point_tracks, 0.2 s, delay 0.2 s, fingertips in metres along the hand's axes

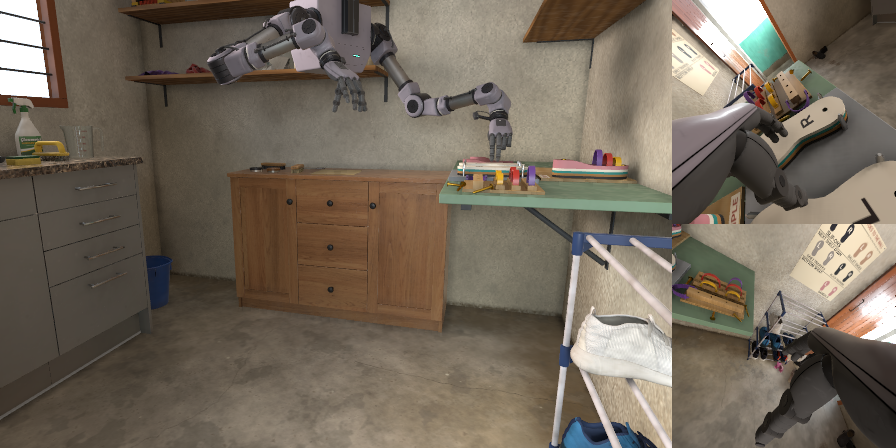R 36 -348 1329, 0 98 22, 68 16 -72, 96, tips 15 -12 123, 26 105 124, 5 106 125, -16 106 122, -40 102 103. L 569 -243 1599, 0 98 21, 24 -20 95, 78, tips 15 0 124, 25 -92 126, 5 -93 125, -11 -40 66, -27 -38 59. Base. Camera 1049, 0 -98 -22
0: (347.1, 64.7, 1.303)
1: (333.9, 107.5, 1.370)
2: (361.1, 106.3, 1.287)
3 thumb: (0.015, -0.012, 0.123)
4 index: (0.026, 0.105, 0.124)
5 middle: (0.005, 0.106, 0.125)
6 ring: (-0.016, 0.106, 0.122)
7 little: (-0.040, 0.102, 0.103)
10: (494.8, 121.7, 1.574)
11: (491.2, 155.1, 1.645)
12: (493.8, 156.6, 1.553)
13 thumb: (0.015, 0.000, 0.124)
14 index: (0.025, -0.092, 0.126)
15 middle: (0.005, -0.093, 0.125)
16 ring: (-0.011, -0.040, 0.066)
17 little: (-0.027, -0.038, 0.059)
base: (0.000, 0.000, 0.000)

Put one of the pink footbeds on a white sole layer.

0: (347.2, 64.7, 1.302)
1: (334.0, 107.4, 1.370)
2: (361.1, 106.1, 1.287)
10: (493.3, 122.2, 1.667)
11: (489.9, 153.8, 1.738)
12: (492.5, 155.1, 1.645)
14 index: (0.025, -0.093, 0.126)
15 middle: (0.005, -0.094, 0.126)
